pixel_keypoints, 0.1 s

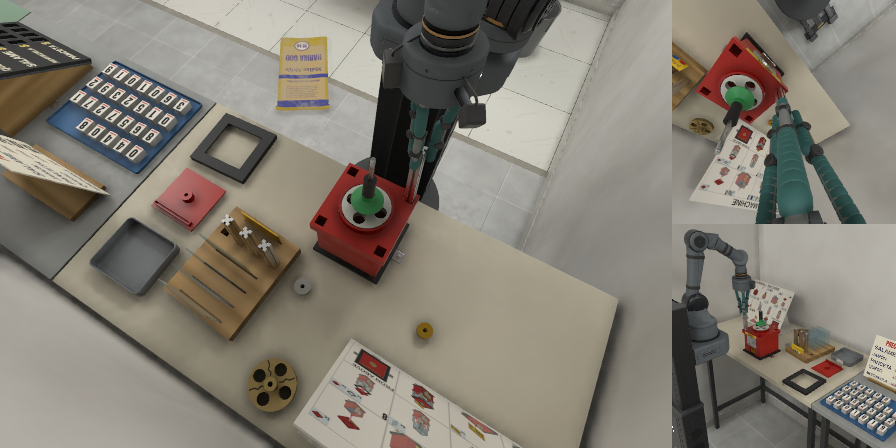R 138 -115 593, 4 51 86, 51 -75 42, 20. Base. Camera 754, -1 -41 -91

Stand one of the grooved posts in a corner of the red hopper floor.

R600321486581409502586397487
